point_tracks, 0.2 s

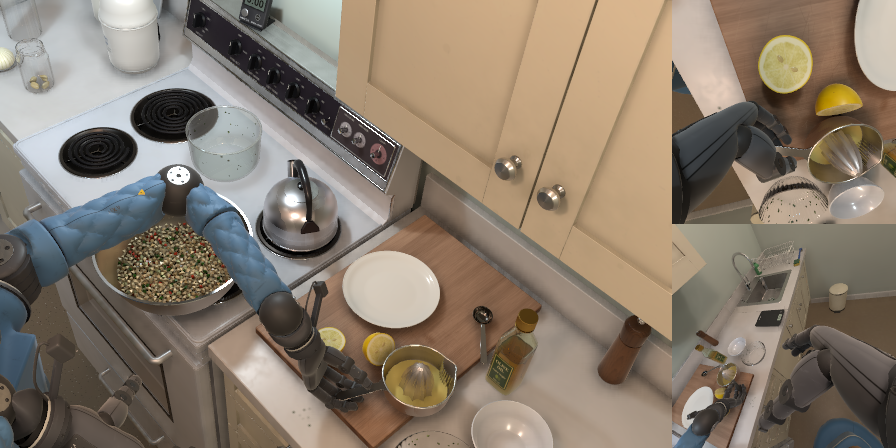R -209 238 931, 36 -6 93, 63 75 -19, 96, tips 17 -13 122, 29 106 124, 6 107 125, -18 107 121. L 45 291 1391, 87 50 5, 36 -55 -75, 20, tips 17 -29 123, 25 -65 124, 6 -65 125, -14 -65 121. Camera 1272, 6 -68 -73
0: (95.4, 456.2, 0.820)
1: (132.2, 383.7, 0.943)
2: (189.1, 461.5, 0.920)
3: (0.017, -0.013, 0.122)
4: (0.029, 0.106, 0.124)
5: (0.006, 0.107, 0.125)
6: (-0.018, 0.107, 0.121)
10: (301.8, 353.3, 1.385)
11: (364.5, 381.8, 1.376)
12: (356.0, 390.5, 1.406)
13: (0.017, -0.029, 0.123)
14: (0.025, -0.065, 0.124)
15: (0.006, -0.065, 0.125)
16: (-0.014, -0.065, 0.121)

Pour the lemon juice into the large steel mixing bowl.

0: (95.4, 456.3, 0.820)
1: (132.2, 383.7, 0.943)
2: (189.2, 461.5, 0.920)
10: (301.1, 354.4, 1.388)
11: (363.8, 382.1, 1.378)
12: (356.8, 390.2, 1.404)
13: (0.017, -0.032, 0.123)
14: (0.025, -0.062, 0.124)
15: (0.006, -0.061, 0.125)
16: (-0.014, -0.061, 0.121)
